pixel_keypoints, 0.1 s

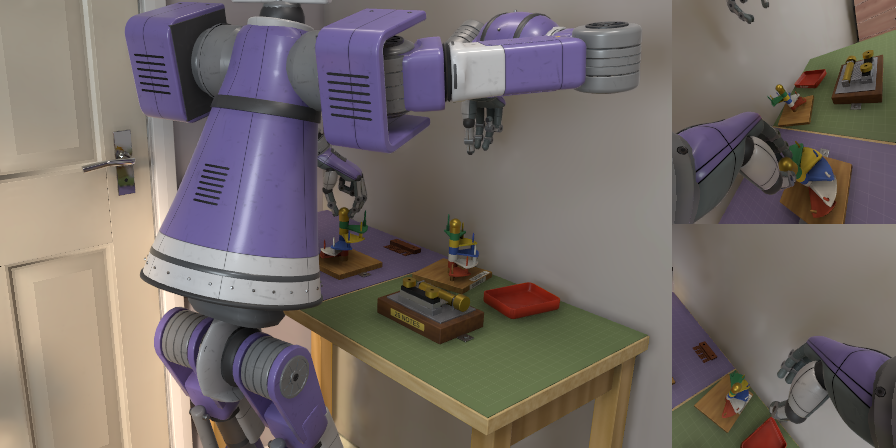R 272 -153 1458, -1 95 31, 55 -26 79, 35, tips 15 22 124, 24 72 125, 7 72 125, -10 40 66. L 17 -29 1642, 0 95 32, -100 -2 5, 17, tips 15 -30 124, 23 -62 125, 6 -62 126, -10 -43 56. Base. Camera 1420, 1 -95 -32

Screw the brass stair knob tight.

R643288500634384502643377498t500500500i500500500m500501500r500500500 L507399501501478500511479501t500495499i500504499m499504499r500500500 B500500500
